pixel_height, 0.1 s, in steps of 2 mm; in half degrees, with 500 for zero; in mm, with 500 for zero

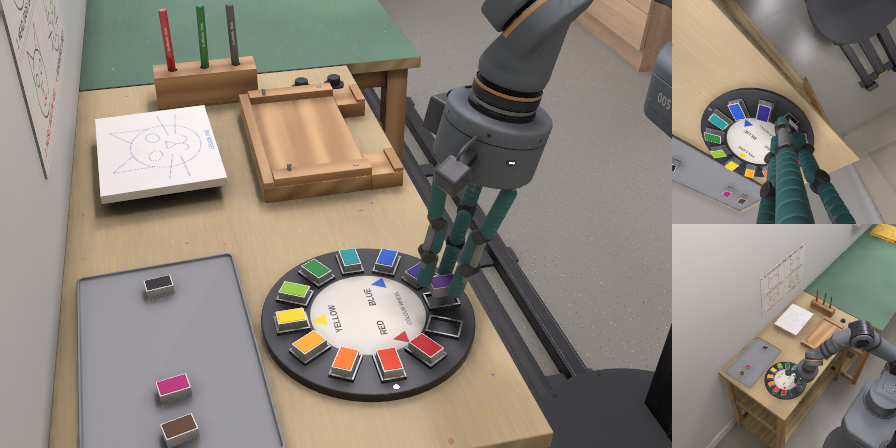R 114 531 638, -20 98 -4, 96 20 19, 24. Camera 1321, 0 59 81, 100 0 0

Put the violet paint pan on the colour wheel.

R442273395500500499497
